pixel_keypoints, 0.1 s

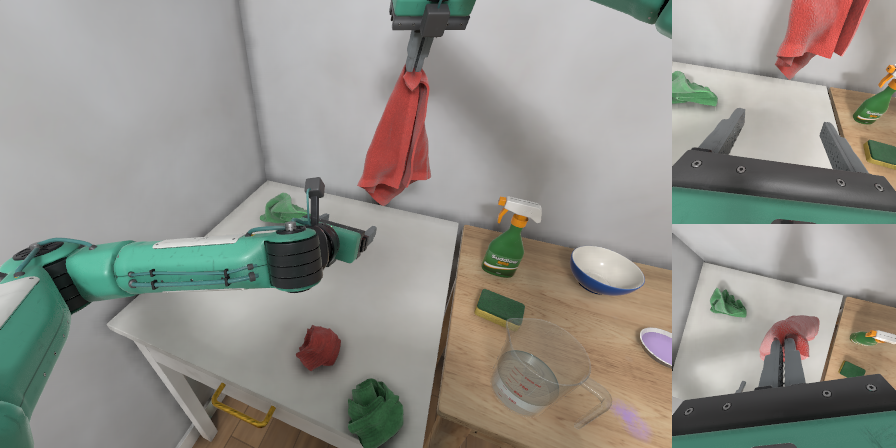R 137 -282 551, -2 41 91, 100 -3 3, 4. L 23 4 618, 38 -21 90, 91 25 -32, 90. Base. Head 12 38. Camera 1393, 0 -78 -62

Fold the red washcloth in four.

R598149500569258500585258500 L485525500 B500500500
